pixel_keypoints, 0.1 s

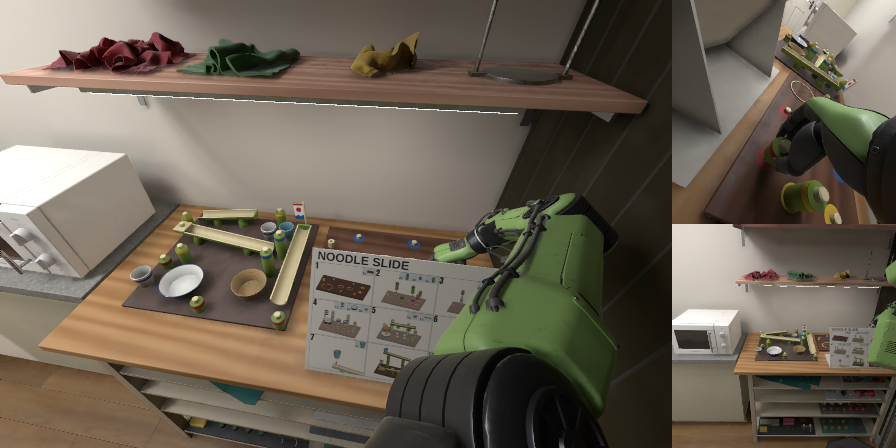R 302 155 801, 0 78 63, -99 -11 13, 28, tips 15 24 124, 24 67 126, 7 67 125, -10 43 56. Base. Head -49 39. Camera 702, 0 -77 -63

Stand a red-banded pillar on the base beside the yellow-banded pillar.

R614534503610581504597579502t502521494i498489497m499491496r500500500
